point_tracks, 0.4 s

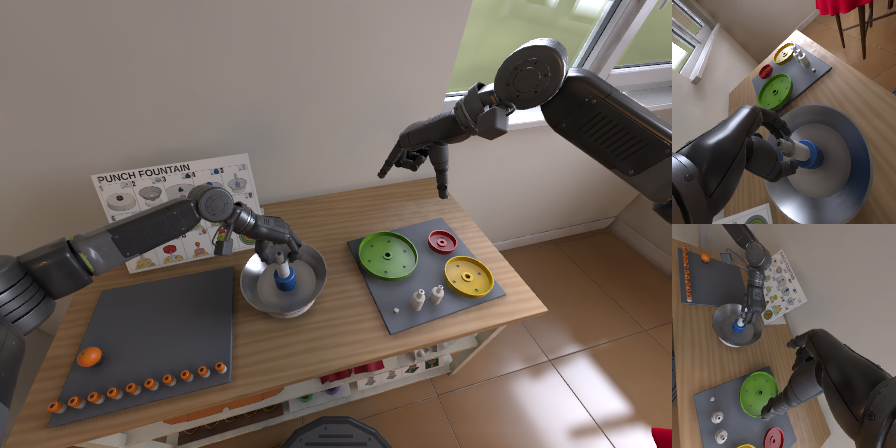R 138 -76 497, 0 69 72, -87 -36 34, 72, tips 15 -12 123, 15 106 124, 6 43 74, -10 40 66, -21 39 60. L -139 85 675, 0 69 72, -97 18 -18, 38, tips 15 -20 124, 24 -73 125, 6 -73 125, -10 -41 63, -21 -39 58. Base. Head 0 46. Camera 1459, 0 -69 -72
0: (426.7, 117.8, 0.411)
1: (435.2, 189.4, 0.482)
2: (387.1, 173.9, 0.513)
3: (0.015, -0.012, 0.123)
4: (0.015, 0.106, 0.124)
5: (0.006, 0.043, 0.074)
6: (-0.010, 0.040, 0.066)
7: (-0.021, 0.039, 0.060)
10: (271.0, 224.1, 0.588)
11: (267.2, 259.6, 0.670)
12: (290.7, 254.8, 0.680)
13: (0.015, -0.020, 0.124)
14: (0.024, -0.073, 0.125)
15: (0.006, -0.073, 0.125)
16: (-0.010, -0.041, 0.063)
17: (-0.021, -0.039, 0.058)
base: (0.000, 0.000, 0.000)
head: (0.001, 0.800)

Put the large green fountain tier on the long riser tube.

0: (423.2, 130.1, 0.434)
1: (428.0, 196.0, 0.506)
2: (389.4, 182.1, 0.534)
3: (0.015, -0.002, 0.125)
4: (0.015, 0.095, 0.125)
10: (248.1, 208.1, 0.553)
11: (247.4, 249.0, 0.632)
12: (272.1, 241.5, 0.647)
13: (0.015, -0.019, 0.124)
14: (0.024, -0.074, 0.125)
16: (-0.010, -0.041, 0.065)
17: (-0.021, -0.039, 0.060)
